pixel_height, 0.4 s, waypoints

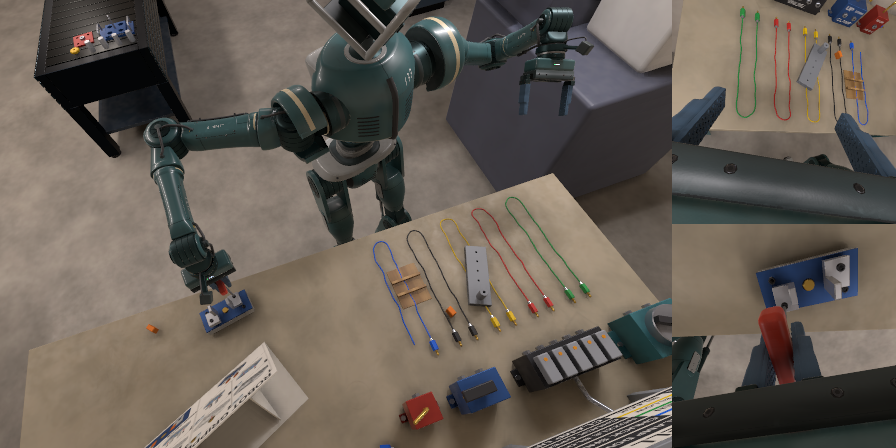R -360 880 331, 1 100 0, -87 1 -49, 16. L 487 704 717, -5 68 -73, -96 -23 -14, 110. Base. Camera 1025, -6 87 50, 100 7 0

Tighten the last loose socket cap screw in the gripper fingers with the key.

R222283146500396501484 L543110321 B500500500
